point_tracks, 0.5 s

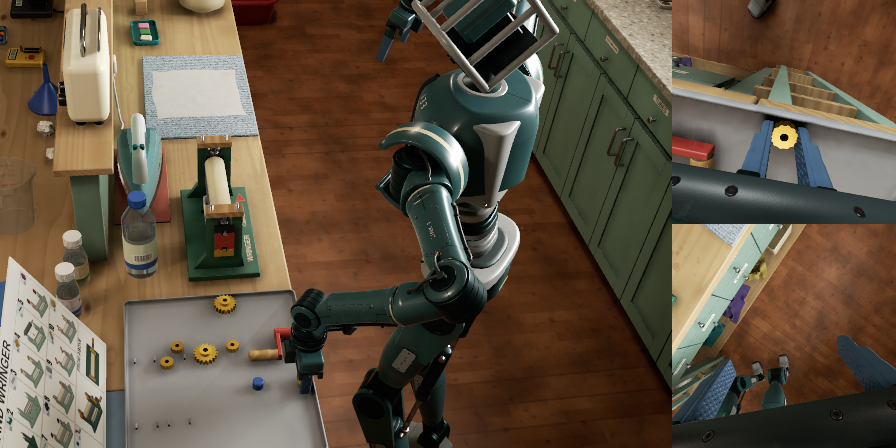R 139 -437 2203, -32 63 71, 50 -52 69, 110. L -64 313 1786, -9 75 66, 18 66 -73, 24. Base. Camera 2286, 9 -75 -65
0: (409.9, 5.8, 2.118)
1: (379.2, 55.5, 2.158)
2: (403.2, 35.0, 2.248)
10: (307.1, 340.4, 1.708)
11: (304.5, 389.3, 1.770)
12: (301.1, 371.7, 1.803)
base: (0.000, 0.000, 0.000)

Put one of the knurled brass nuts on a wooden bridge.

0: (409.8, 5.8, 2.118)
1: (379.1, 55.5, 2.158)
2: (403.1, 35.0, 2.248)
10: (305.3, 319.6, 1.693)
11: (302.3, 367.5, 1.759)
12: (299.7, 354.3, 1.784)
